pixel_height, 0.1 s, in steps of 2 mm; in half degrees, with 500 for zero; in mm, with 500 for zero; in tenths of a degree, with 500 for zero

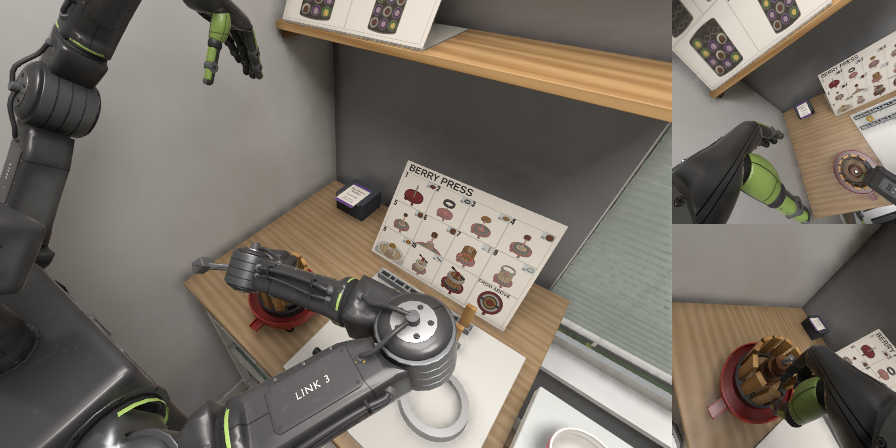R -153 625 455, 1 100 1, 14 -1 99, 14, tips 15 27 124, 15 67 126, 6 43 70, -10 41 62, -22 40 57. L -187 212 616, -10 97 -20, -49 -23 -84, 96, tips 15 12 123, 21 -106 124, 4 -106 125, -13 -107 122, -28 -104 102. Base. Camera 1651, -2 69 72, 100 2 0

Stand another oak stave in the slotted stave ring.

R292285519501512499501t500500500i500500500m500500502r500500501l500500500 L233074720 B500500500
